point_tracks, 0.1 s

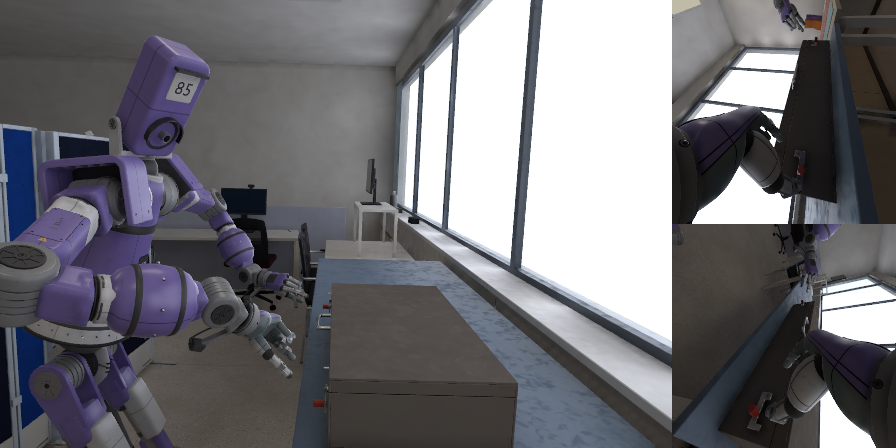R -96 281 900, 64 76 10, -1 -13 99, 42, tips 15 6 124, 15 84 125, 6 44 74, -10 40 66. L -115 249 1499, 87 49 7, -28 37 89, 43, tips 15 -8 124, 15 -89 126, 6 -43 74, -10 -40 66. Base. Camera 543, 3 -99 -12
0: (248.6, 317.8, 0.888)
1: (285.9, 368.6, 0.869)
2: (288.9, 355.2, 0.931)
3: (0.015, 0.006, 0.124)
4: (0.015, 0.084, 0.125)
5: (0.006, 0.044, 0.074)
6: (-0.010, 0.040, 0.066)
10: (269.8, 279.7, 1.490)
11: (299.1, 298.8, 1.526)
12: (303.1, 294.7, 1.471)
13: (0.015, -0.008, 0.124)
14: (0.015, -0.089, 0.126)
15: (0.006, -0.043, 0.074)
16: (-0.010, -0.040, 0.066)
base: (0.000, 0.000, 0.000)

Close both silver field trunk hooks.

0: (249.5, 320.6, 0.886)
1: (287.9, 369.2, 0.876)
2: (290.0, 359.3, 0.921)
3: (0.015, 0.019, 0.124)
4: (0.015, 0.072, 0.125)
10: (270.9, 280.2, 1.491)
11: (300.8, 298.3, 1.521)
12: (303.7, 295.5, 1.479)
13: (0.015, -0.020, 0.124)
14: (0.015, -0.078, 0.126)
15: (0.006, -0.043, 0.075)
